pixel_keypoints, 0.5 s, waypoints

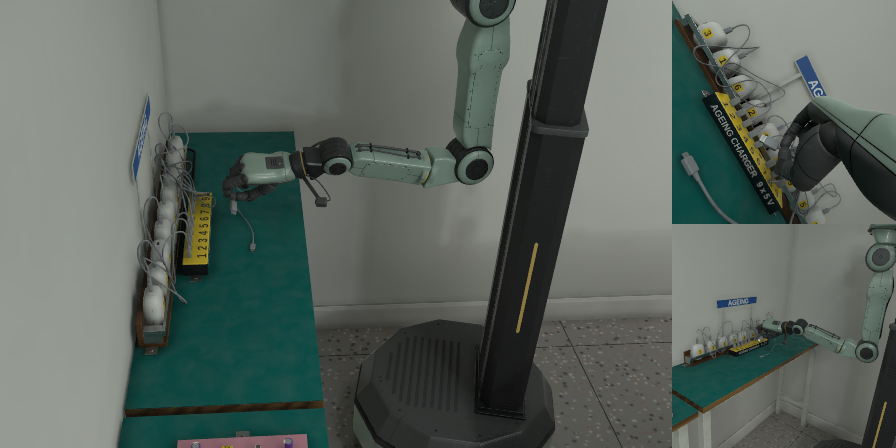R -243 -63 1880, -69 46 56, -70 -25 -67, 0, tips 22 47 129, 25 63 131, 8 54 75, -13 52 67. Base. Camera 1114, 4 -83 -56

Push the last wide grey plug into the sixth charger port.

R417420505377445494372446491t502509495i502491495m500500501r500500500 B500500500
